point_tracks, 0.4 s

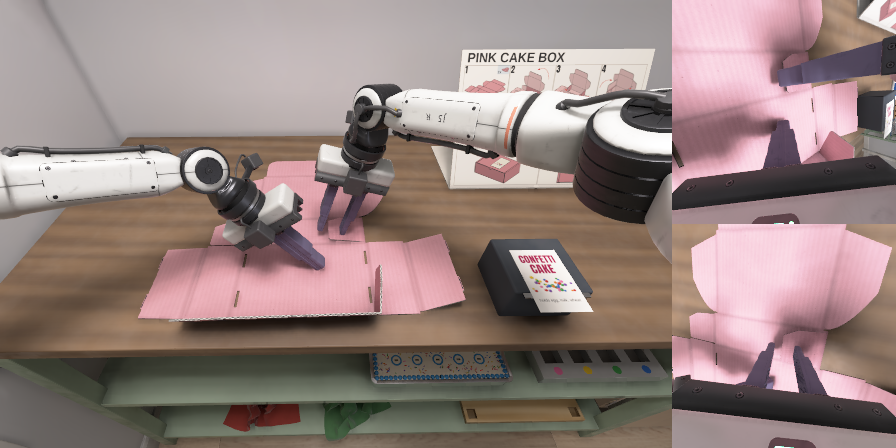R -7 2 631, -27 67 69, 96 18 20, 35. L -35 70 580, 58 55 60, 81 -41 -41, 0. Base. Head 0 46. Camera 1341, 0 -70 -72
0: (349.4, 178.9, 0.549)
1: (318.3, 221.8, 0.626)
2: (344.4, 226.6, 0.637)
10: (271.0, 224.9, 0.509)
11: (320.3, 258.3, 0.576)
12: (311.9, 262.2, 0.584)
base: (0.000, 0.000, 0.000)
head: (0.000, 0.801)

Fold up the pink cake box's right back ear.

0: (371.3, 158.5, 0.522)
1: (333.7, 205.6, 0.596)
2: (360.4, 211.5, 0.610)
10: (272.1, 228.4, 0.514)
11: (320.5, 261.6, 0.582)
12: (312.0, 265.4, 0.590)
